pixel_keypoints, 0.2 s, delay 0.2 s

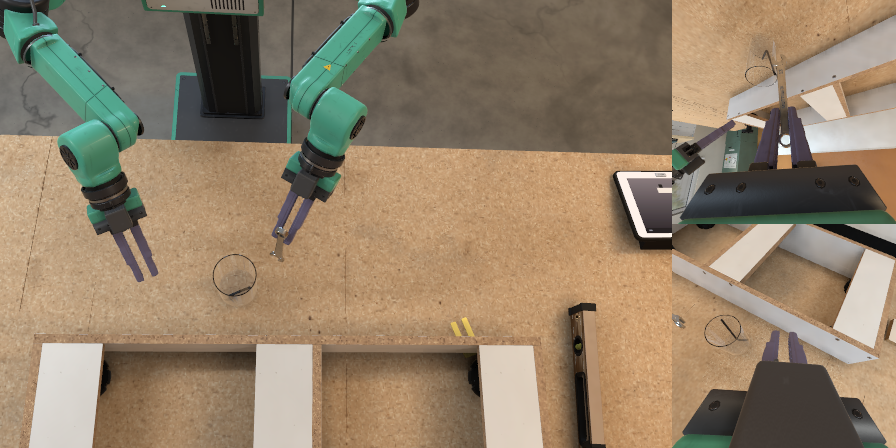R -318 78 1081, 24 84 48, -90 38 -21, 13. L -87 16 1081, -41 77 49, 87 50 -6, 12. Camera 1281, 9 -31 -95

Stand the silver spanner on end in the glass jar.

R281477500319563500300574500 L466449502433536492422527486
